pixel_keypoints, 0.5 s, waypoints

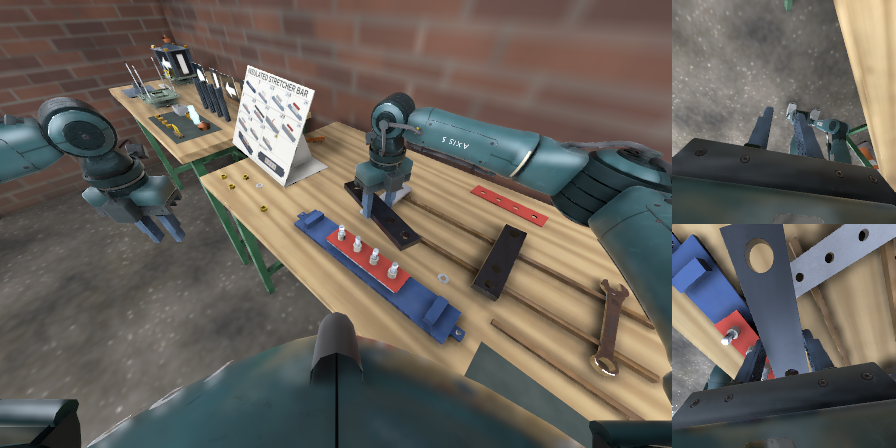R 98 -38 531, 1 70 71, 89 -33 32, 50. L -330 21 439, 0 69 72, 100 -4 3, 30. Base. Head 0 46. Camera 457, 0 -70 -72

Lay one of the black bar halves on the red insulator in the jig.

R504390540495467527511450540 L291441499345514499319516499 B500500500
